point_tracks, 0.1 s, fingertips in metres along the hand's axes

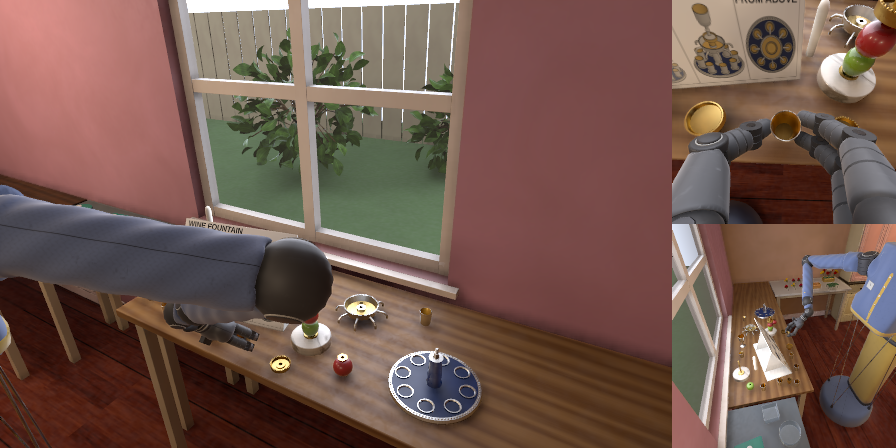R -265 319 1247, 36 43 82, 86 19 -48, 29, tips 0 -26 176, 15 26 178, -15 25 178. Base. Camera 898, -4 -90 -44
0: (216.0, 325.9, 1.149)
1: (234.5, 333.5, 1.259)
2: (247.5, 338.9, 1.236)
3 thumb: (0.000, -0.026, 0.176)
4 index: (0.015, 0.026, 0.178)
5 middle: (-0.015, 0.025, 0.178)
base: (0.000, 0.000, 0.000)

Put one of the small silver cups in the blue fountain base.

0: (229.4, 322.9, 1.123)
1: (248.8, 331.6, 1.232)
2: (260.9, 337.1, 1.209)
3 thumb: (0.000, -0.024, 0.176)
4 index: (0.015, 0.024, 0.178)
5 middle: (-0.015, 0.024, 0.178)
